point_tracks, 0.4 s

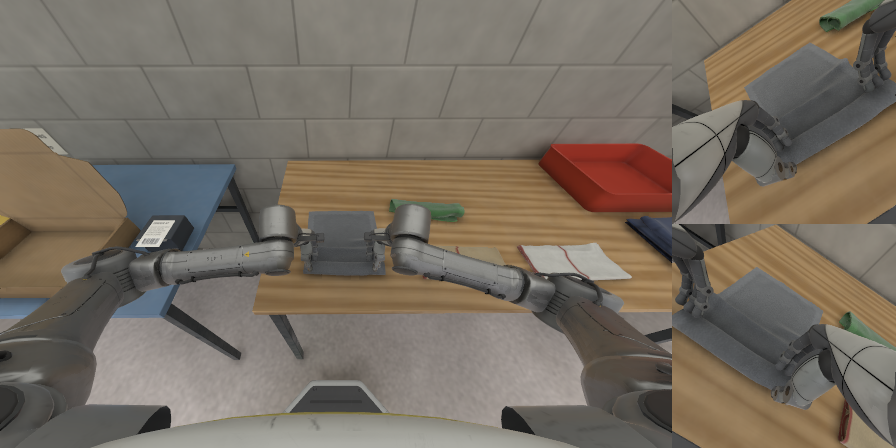R 113 114 677, -12 84 53, -6 -54 84, 26, tips 15 29 135, 25 71 136, 6 72 136, -11 72 131. L -75 115 678, 12 84 53, -8 54 -84, 26, tips 15 -30 134, 25 -72 136, 6 -72 135, -12 -73 131. Base. Head 0 49. Camera 644, 0 -66 -75
0: (381.6, 227.8, 0.614)
1: (374.0, 266.0, 0.658)
2: (370.9, 255.7, 0.697)
3: (0.015, 0.029, 0.135)
4: (0.025, 0.071, 0.136)
5: (0.006, 0.072, 0.136)
6: (-0.011, 0.072, 0.131)
10: (302.3, 228.1, 0.615)
11: (309.0, 266.3, 0.659)
12: (311.5, 256.0, 0.697)
13: (0.015, -0.030, 0.134)
14: (0.025, -0.072, 0.136)
15: (0.006, -0.072, 0.135)
16: (-0.012, -0.073, 0.131)
base: (0.000, 0.000, 0.000)
head: (0.001, 0.848)

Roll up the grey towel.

0: (385.2, 242.9, 0.574)
1: (374.3, 275.1, 0.644)
2: (372.0, 261.6, 0.676)
3: (0.015, 0.029, 0.134)
4: (0.025, 0.072, 0.135)
5: (0.006, 0.072, 0.135)
10: (299.1, 243.0, 0.575)
11: (308.4, 275.1, 0.645)
12: (310.3, 261.8, 0.677)
13: (0.015, -0.029, 0.134)
14: (0.026, -0.071, 0.136)
15: (0.006, -0.072, 0.136)
16: (-0.012, -0.072, 0.132)
